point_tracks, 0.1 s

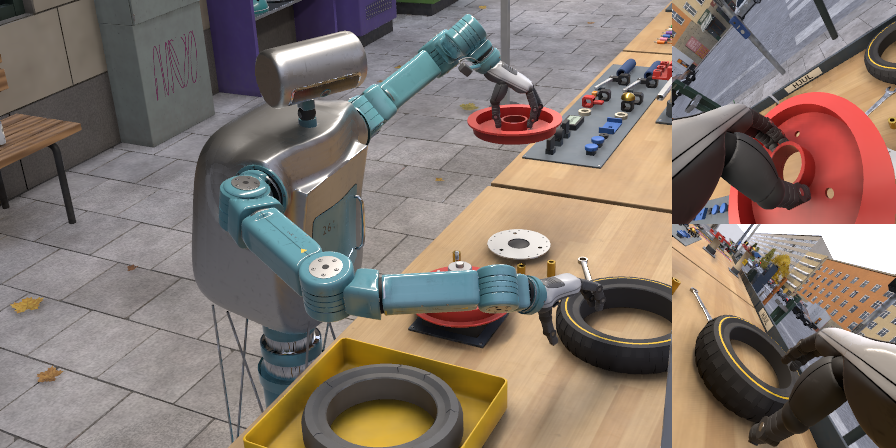R 422 171 1667, 44 70 57, 77 -62 16, 85, tips 15 -3 125, 21 96 125, 4 97 126. L 395 -226 2070, 7 89 44, -99 1 16, 50, tips 15 -13 124, 21 -78 125, 4 -79 126. Base. Camera 1020, -8 -90 -44
0: (551.1, 274.3, 1.599)
1: (550.8, 338.1, 1.658)
2: (593.5, 300.4, 1.676)
3: (0.015, -0.003, 0.125)
4: (0.021, 0.096, 0.125)
5: (0.004, 0.097, 0.126)
10: (514.2, 68.3, 2.017)
11: (497.5, 121.2, 2.076)
12: (530.0, 120.5, 2.065)
13: (0.015, -0.013, 0.124)
14: (0.021, -0.078, 0.125)
15: (0.004, -0.079, 0.126)
base: (0.000, 0.000, 0.000)

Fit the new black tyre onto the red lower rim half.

0: (559.7, 266.0, 1.623)
1: (559.2, 329.2, 1.682)
2: (601.1, 292.0, 1.699)
4: (0.021, 0.097, 0.125)
10: (514.0, 67.5, 2.016)
11: (500.8, 120.4, 2.074)
12: (526.4, 119.8, 2.065)
13: (0.017, -0.043, 0.118)
14: (0.020, -0.059, 0.121)
15: (0.005, -0.068, 0.123)
